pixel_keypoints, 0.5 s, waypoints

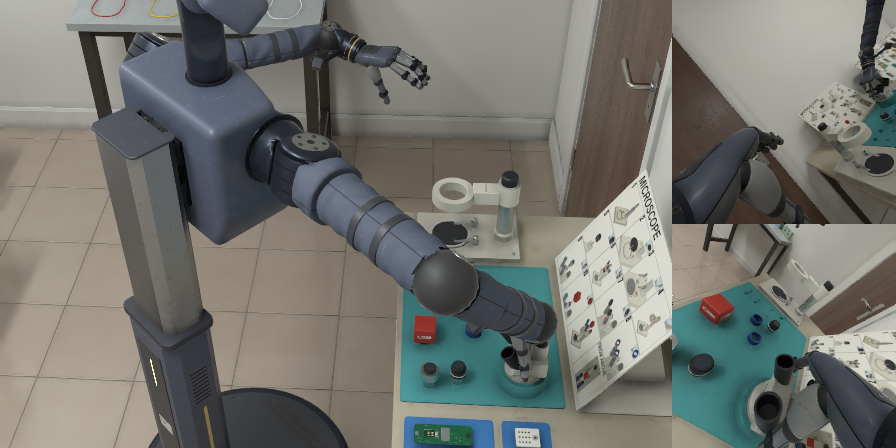R 356 242 1801, 13 75 65, 8 -66 74, 96, tips 15 -12 123, 23 104 125, 7 106 125, -10 41 66, -21 39 60. L 155 -306 2183, 59 76 26, -62 21 76, 96, tips 15 12 123, 21 -106 124, 4 -106 125, -13 -107 122, -28 -104 102. Base. Camera 2255, -3 -75 -66

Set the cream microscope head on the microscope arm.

R683624499685724499681654499t500504501i501501500m500495500l500500500 L536239500 B500500500
